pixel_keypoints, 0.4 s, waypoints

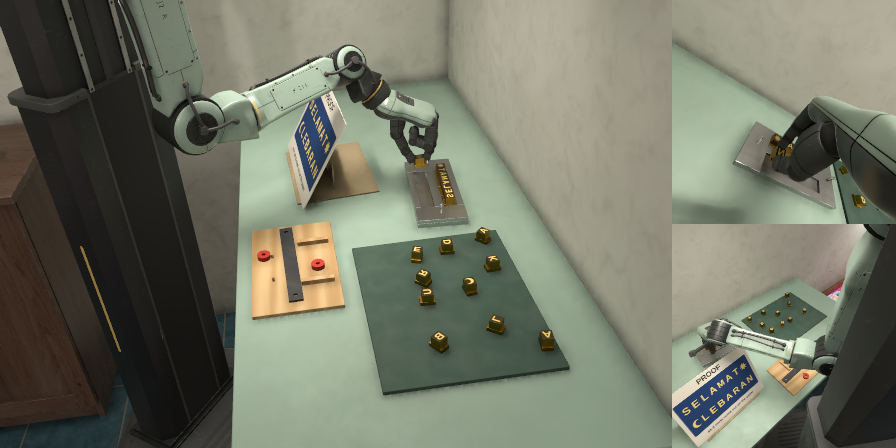R 180 -150 1419, 18 81 56, 98 -12 -15, 5, tips 19 38 148, 21 71 150, 8 54 76, -14 51 68. Base. Camera 757, -8 -82 -56

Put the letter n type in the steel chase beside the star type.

R575322500577398500586396501t501510497i501490497m500500500r500500500 B500500500
